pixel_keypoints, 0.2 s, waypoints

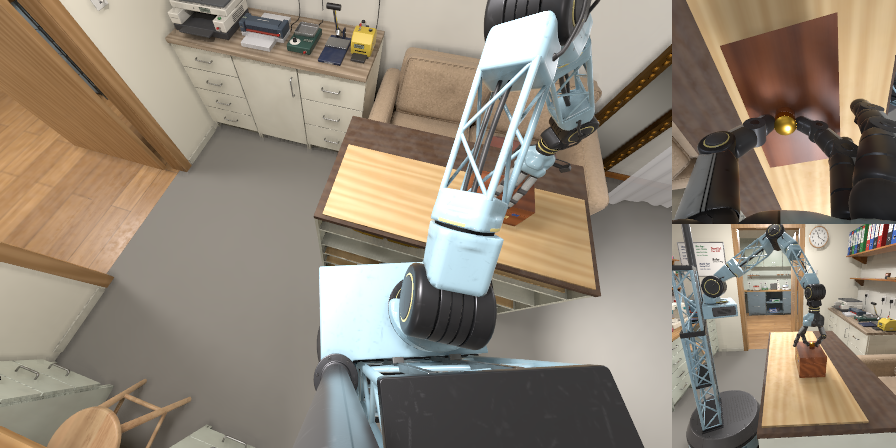R 651 -158 947, 0 43 90, -55 75 -36, 24, tips 0 -23 175, 30 95 176, 0 24 178, -30 94 176. Camera 952, 0 -43 -90

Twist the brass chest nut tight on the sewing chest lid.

R694404500672431497671440503t500503500i500501500m500493498r500501500
